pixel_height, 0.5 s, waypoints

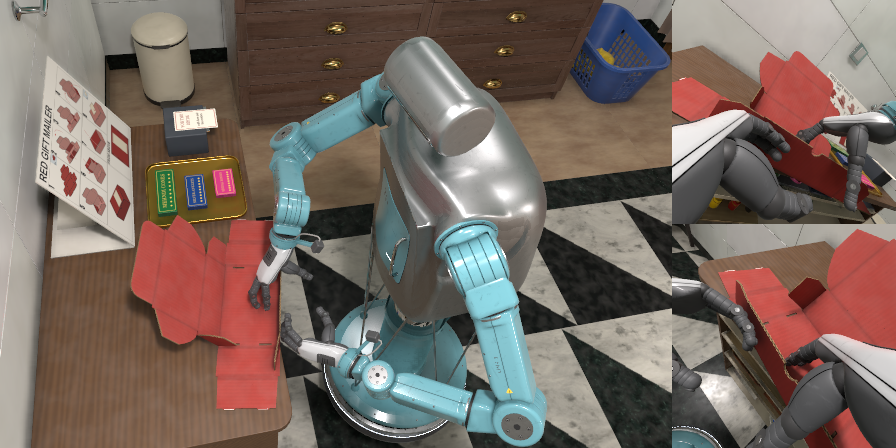R -13 1194 738, 38 92 -3, -81 32 -50, 96, tips 15 -12 123, 21 106 124, 2 122 121. L 30 1187 669, -30 16 94, 95 -3 30, 56, tips 15 -11 124, 22 -83 125, 4 -82 126. Base. Camera 1234, 7 78 62, 100 -8 0

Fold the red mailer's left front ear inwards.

R288292030502498493496t500500500i500500500m505477506 L301326050501493500501t499499500i500500500m499499500 B500500500
